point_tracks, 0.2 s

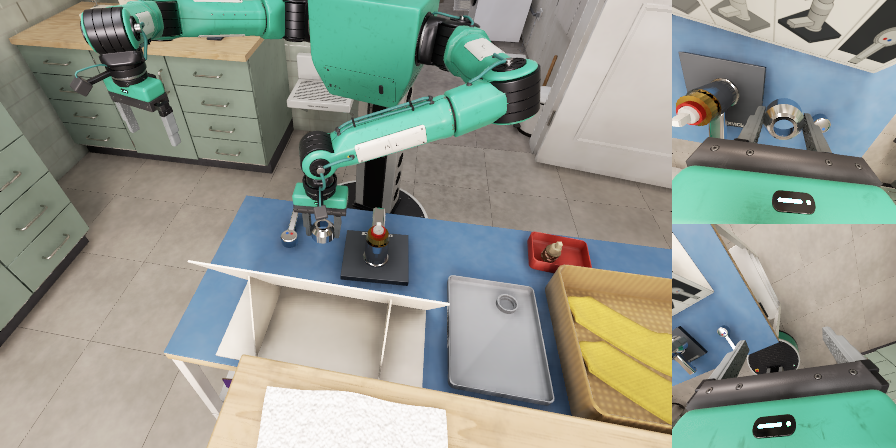R -393 -198 827, 1 69 73, -90 -31 31, 110. L -30 15 875, 2 70 71, -99 -8 11, 54. Camera 759, -1 -69 -72
0: (130.4, 77.9, 0.739)
1: (175.8, 138.8, 0.806)
2: (130.7, 124.4, 0.847)
10: (319.4, 189.6, 0.789)
11: (306.0, 228.2, 0.879)
12: (338.1, 230.9, 0.871)

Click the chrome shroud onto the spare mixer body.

0: (130.4, 77.9, 0.739)
1: (175.8, 138.8, 0.806)
2: (130.6, 124.4, 0.847)
10: (335.6, 173.5, 0.757)
11: (323.4, 215.5, 0.846)
12: (350.3, 217.6, 0.840)
